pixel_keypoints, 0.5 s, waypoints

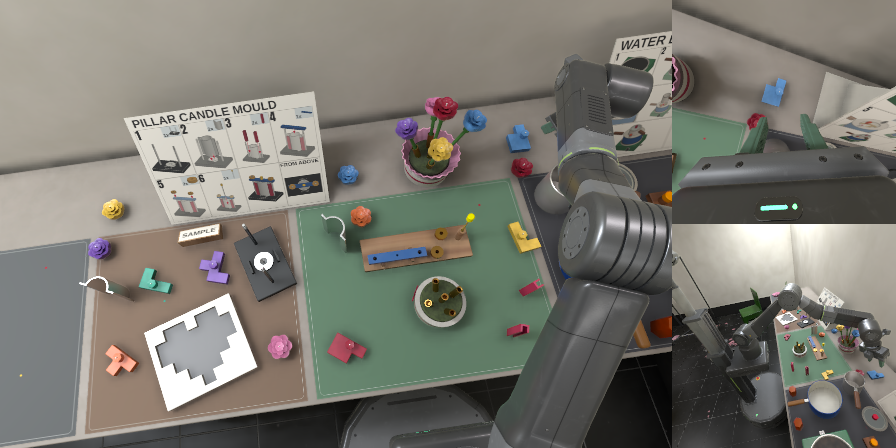R 491 -226 930, 7 -1 100, 86 -51 -7, 46. Base. Camera 1775, -4 -36 -93

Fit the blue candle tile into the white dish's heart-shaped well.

R734337620688361598711346610 B500500500
